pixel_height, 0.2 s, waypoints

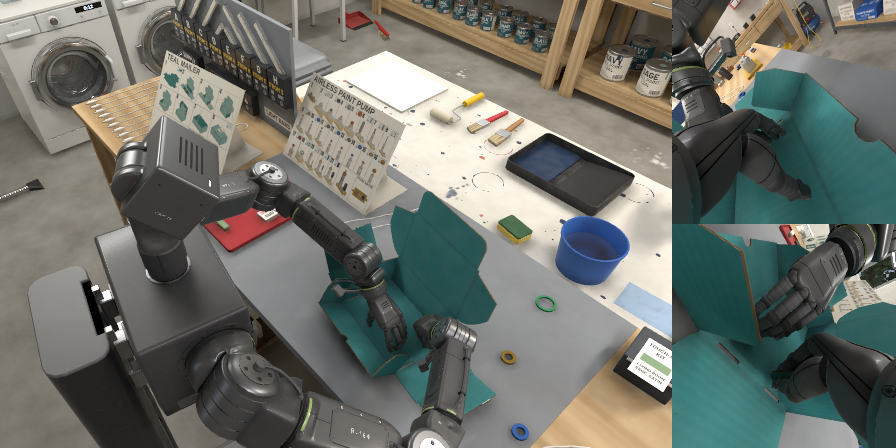R 212 1059 695, 21 97 13, -48 -1 87, 0, tips 13 33 103, 18 43 106, 3 42 104, -11 41 102, -23 40 92. L 103 1060 719, -1 100 1, -59 -2 81, 73, tips 13 3 104, 17 -81 107, 3 -84 105, -10 -85 102, -24 -84 88. Base. Camera 1089, 0 69 72, 100 0 0

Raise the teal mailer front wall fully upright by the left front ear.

R426344026500500501500t507530483i497477487m501495497r501497499l499499499 L377320073500500500482t500488500i500506499m500512500r500511500l500505503 B500500500
